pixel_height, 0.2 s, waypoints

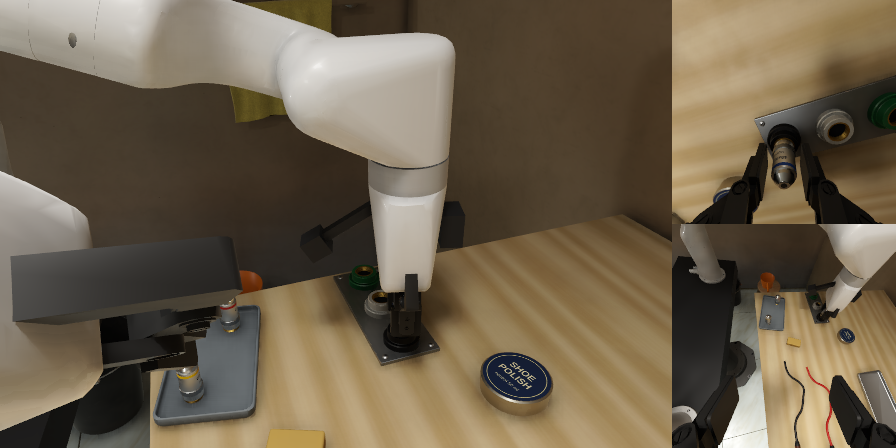R -108 120 132, 1 69 73, 98 -15 13, 89. L 62 352 449, 0 100 0, 1 0 100, 35. Camera 409, -2 48 88, 100 4 0

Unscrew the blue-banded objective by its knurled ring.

L402304055500530500500
